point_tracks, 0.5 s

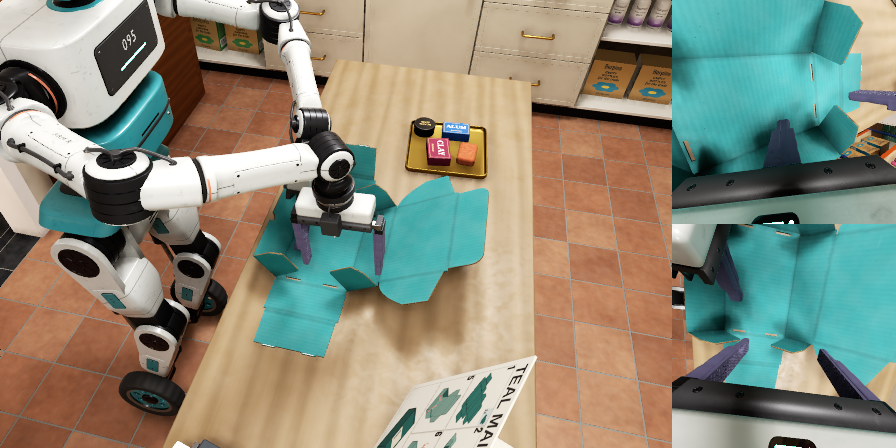R 12 70 1014, 8 67 74, 97 13 -23, 128. L -75 44 1152, -11 93 36, -23 32 -92, 0. Base. Camera 889, -1 -68 -73
0: (336.1, 217.0, 0.926)
1: (304.0, 254.7, 1.031)
2: (380.0, 265.9, 0.998)
10: (304.9, 190.1, 1.110)
11: (298.7, 245.1, 1.143)
12: (301.3, 241.7, 1.161)
base: (0.000, 0.000, 0.000)

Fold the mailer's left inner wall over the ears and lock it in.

0: (330.6, 219.7, 0.931)
1: (286.5, 248.7, 1.029)
2: (360.8, 270.3, 1.018)
10: (305.6, 195.6, 1.121)
11: (299.5, 249.5, 1.156)
12: (302.2, 246.0, 1.175)
